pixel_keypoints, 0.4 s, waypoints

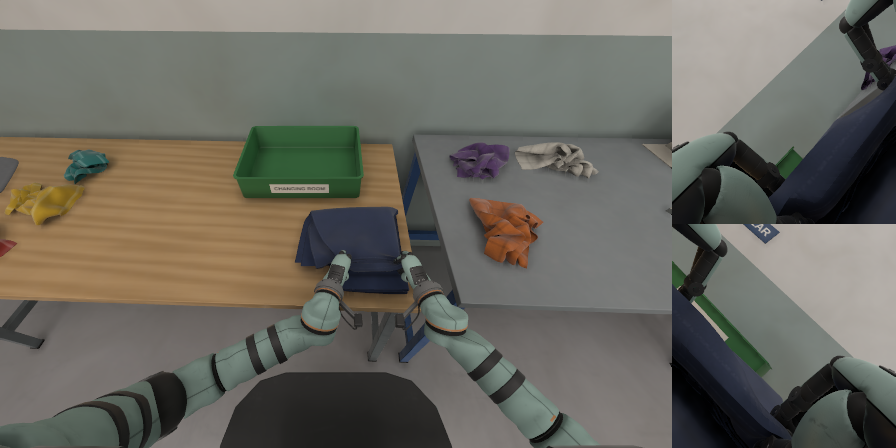R 165 100 673, -15 -4 99, -16 -98 -7, 3, tips 14 23 104, 18 39 104, 3 38 106. L 28 98 674, 18 -4 98, -19 98 7, 2, tips 13 -23 104, 18 -38 104, 4 -37 105. Base. Head 0 48. Camera 649, 0 -63 -78

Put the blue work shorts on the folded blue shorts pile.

R583574497561562497561553498t503534484i496478486m502488492 L502571497510560497510552498t503466485i496521487m502511493 B500500500 E500500
